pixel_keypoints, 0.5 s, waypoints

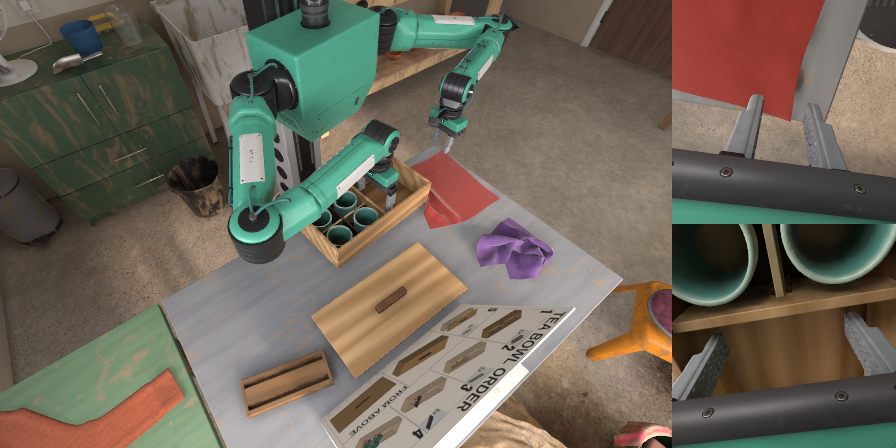R 112 -79 981, 3 60 80, -66 -59 47, 100. L 349 -259 1130, 5 61 79, -60 -62 51, 35. Base. Camera 800, -3 -60 -80

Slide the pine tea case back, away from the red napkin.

R532428472546493474516457476 L612335501598376501610388501 B500500500
